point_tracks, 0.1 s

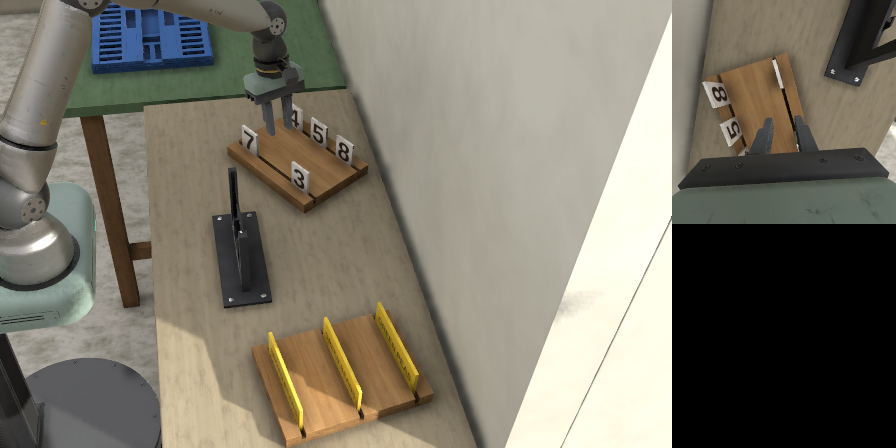R -116 -201 1640, 6 81 58, -83 36 -41, 30. Camera 1170, 4 -70 -71
0: (272.0, 70.7, 1.570)
1: (288.9, 120.9, 1.651)
2: (267.8, 128.6, 1.630)

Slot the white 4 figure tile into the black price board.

0: (280.2, 61.5, 1.610)
1: (294.1, 108.6, 1.698)
2: (274.6, 116.8, 1.676)
